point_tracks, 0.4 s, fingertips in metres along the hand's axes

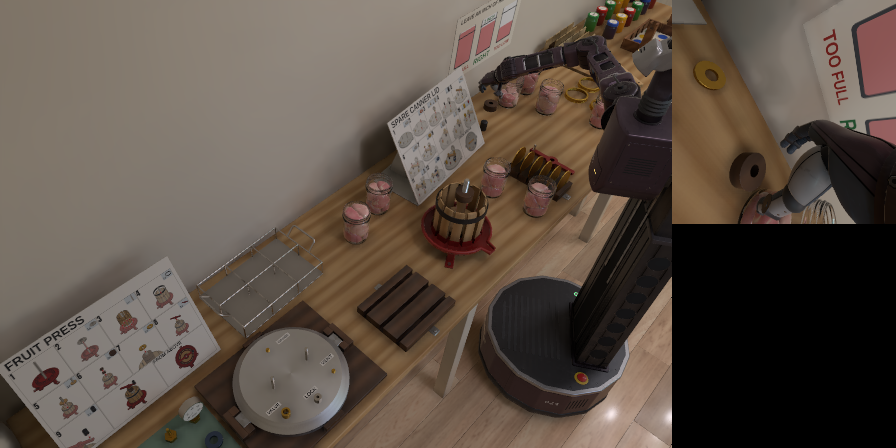R 595 -501 2159, 37 41 84, -69 -48 54, 64, tips 13 1 104, 20 78 105, 6 78 105, -8 34 55, -18 33 50. Base. Camera 1331, 0 -68 -74
0: (486.2, 72.1, 2.059)
1: (500.3, 95.8, 2.136)
2: (481.6, 88.0, 2.182)
3 thumb: (0.013, 0.001, 0.104)
4 index: (0.020, 0.078, 0.105)
5 middle: (0.006, 0.078, 0.105)
6 ring: (-0.008, 0.034, 0.055)
7 little: (-0.018, 0.033, 0.050)
base: (0.000, 0.000, 0.000)

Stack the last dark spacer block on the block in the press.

0: (485.8, 72.5, 2.063)
1: (499.9, 95.8, 2.141)
2: (481.6, 87.6, 2.187)
3 thumb: (0.013, 0.000, 0.104)
4 index: (0.021, 0.079, 0.106)
